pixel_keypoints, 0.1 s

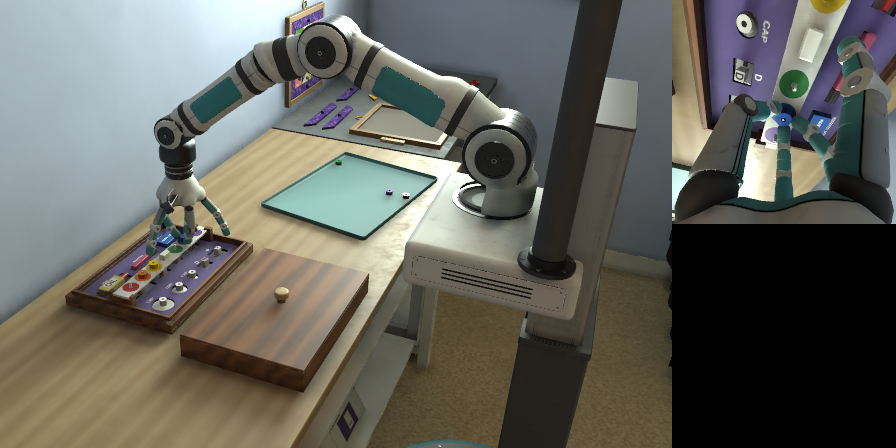R -344 24 1607, -3 88 47, -53 -41 74, 20, tips 0 -18 146, 89 -29 145, 11 14 146, -11 15 146, -89 -29 145. Base. Camera 866, 4 -88 -48

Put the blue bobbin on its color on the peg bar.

R345443500353521498344508502t500498500i504498498m501502500r499501500l496499498 B500500500
